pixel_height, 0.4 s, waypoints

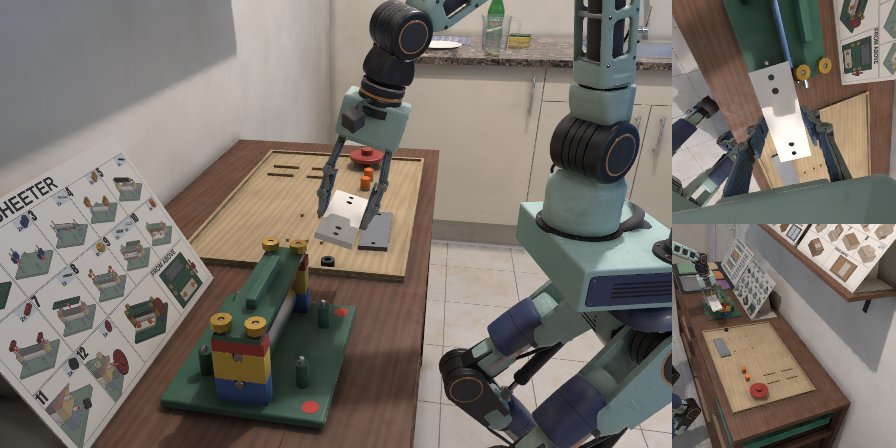R 14 374 831, -26 96 5, -94 -27 19, 57. Base. Camera 548, 0 44 90, 100 1 0

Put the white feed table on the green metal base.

R345208174500500500487 B520561500
